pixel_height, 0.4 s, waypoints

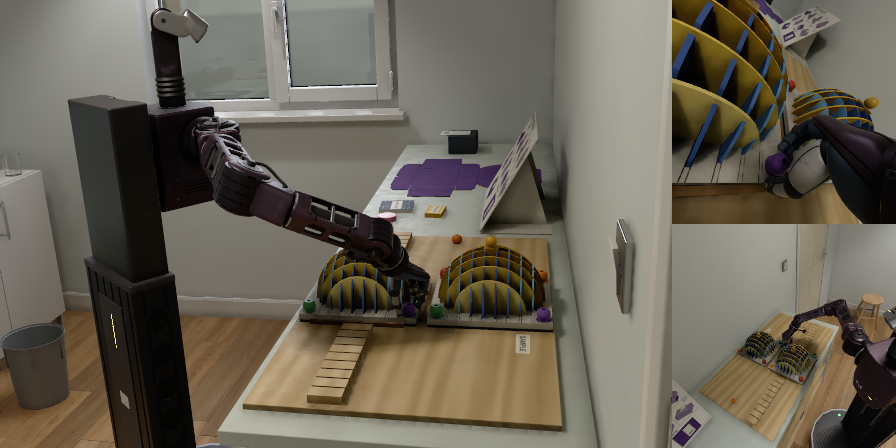R 107 635 1456, 2 100 1, 68 -2 73, 36, tips 13 14 104, 18 62 105, 4 63 105, -8 32 49, -18 32 46. Base. Camera 683, -2 30 95, 100 6 0

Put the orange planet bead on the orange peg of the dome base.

R406301056500500500496t500503500i500499500m499498500r500500500l500500500 B500500500
